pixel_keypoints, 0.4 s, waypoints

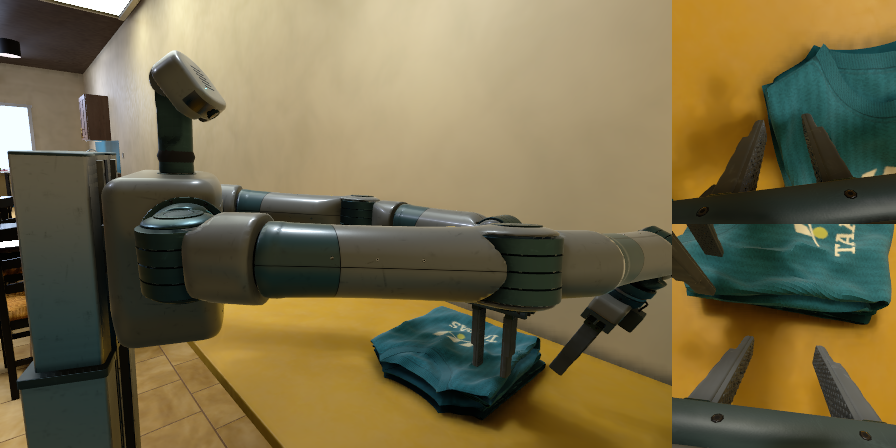R 452 265 713, -29 84 46, 75 -10 65, 72. L 305 276 715, 0 99 15, -66 -11 75, 44. Base. Camera 1293, 3 -98 -18

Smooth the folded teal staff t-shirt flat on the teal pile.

R765633500 L656646506 B500500500
